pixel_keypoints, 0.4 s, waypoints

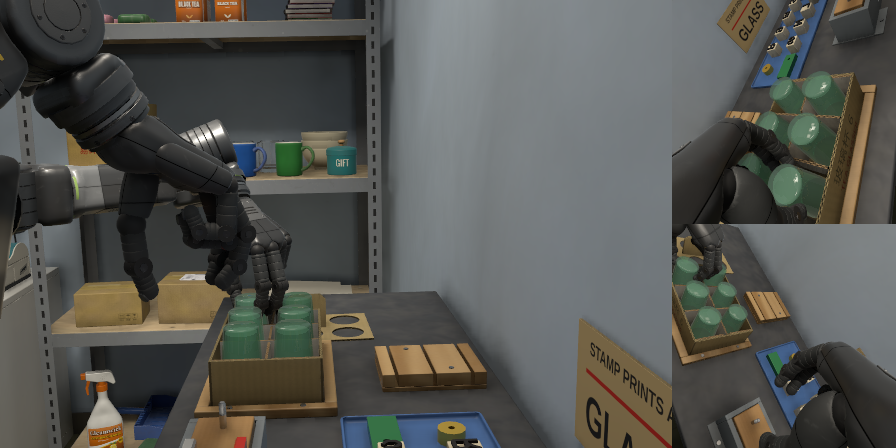R -126 44 567, 2 99 17, 80 -12 60, 47, tips 15 16 124, 24 78 126, 6 78 126, -10 40 66, -21 39 60. L -112 104 893, 1 98 18, -73 -11 67, 35, tips 15 -21 124, 24 -71 125, 7 -71 125, -10 -43 56, -22 -42 51. Base. Camera 328, -2 -99 -16

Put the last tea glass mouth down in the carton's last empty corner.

R341362501309589498387567503t500500500i500500500m500500500r500500499l500500500 L412478501401606502429619497t500503500i500497500m500496500r500500500l500500500 B500500500
